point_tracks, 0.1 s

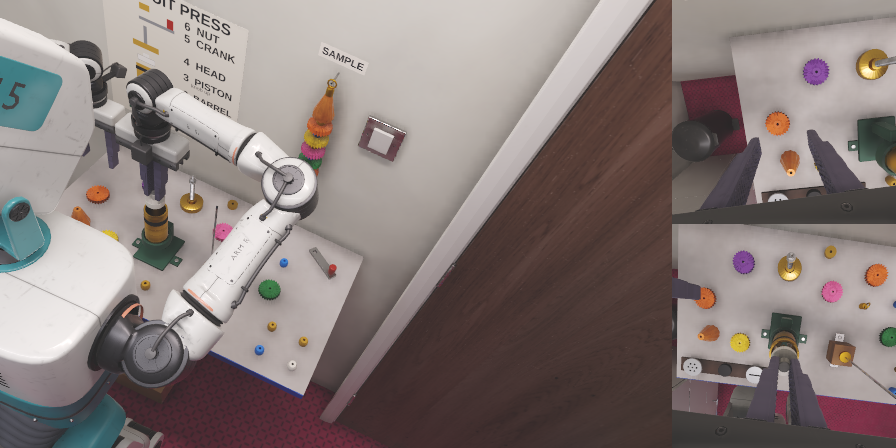R -376 -69 1072, -24 60 76, 90 43 -6, 14. L -548 -158 1195, -24 61 76, 92 40 -3, 62. Base. Camera 1091, 24 -61 -76
0: (152.1, 148.7, 0.980)
1: (146.5, 186.4, 1.073)
2: (161.0, 193.4, 1.071)
10: (92.3, 115.1, 1.104)
11: (114.3, 161.8, 1.194)
12: (82.0, 147.7, 1.196)
base: (0.000, 0.000, 0.000)

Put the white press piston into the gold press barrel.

0: (152.9, 157.1, 0.999)
1: (148.6, 194.1, 1.091)
2: (160.1, 199.7, 1.089)
10: (92.3, 115.1, 1.104)
11: (114.2, 161.9, 1.194)
12: (82.0, 147.7, 1.196)
